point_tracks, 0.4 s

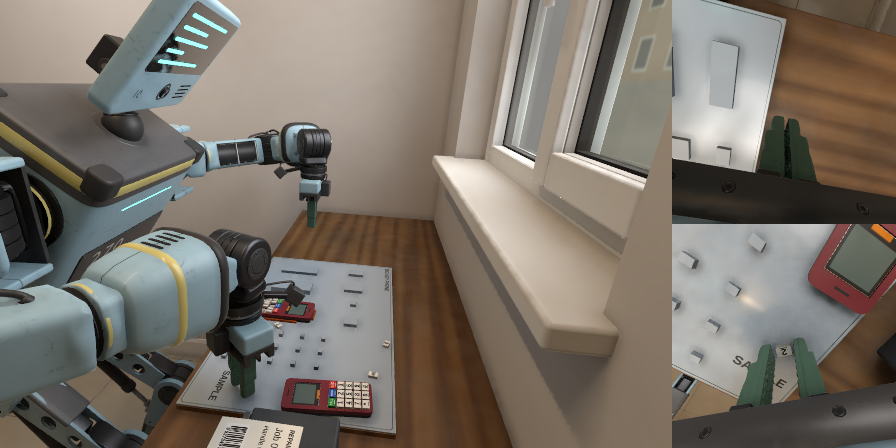R -142 241 587, -5 94 34, 65 29 -70, 21. L -64 -5 1022, -5 94 34, 12 -33 94, 3. Base. Camera 460, 4 -94 -34
0: (238.4, 313.4, 0.546)
1: (235.3, 373.5, 0.601)
2: (248.2, 388.8, 0.573)
10: (311.9, 176.7, 0.982)
11: (311.5, 219.7, 1.033)
12: (310.0, 222.4, 1.012)
base: (0.000, 0.000, 0.000)

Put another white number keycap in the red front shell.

0: (238.4, 313.2, 0.546)
1: (237.0, 375.3, 0.597)
2: (246.4, 386.4, 0.577)
10: (311.9, 176.8, 0.982)
11: (311.6, 219.5, 1.035)
12: (309.8, 222.7, 1.010)
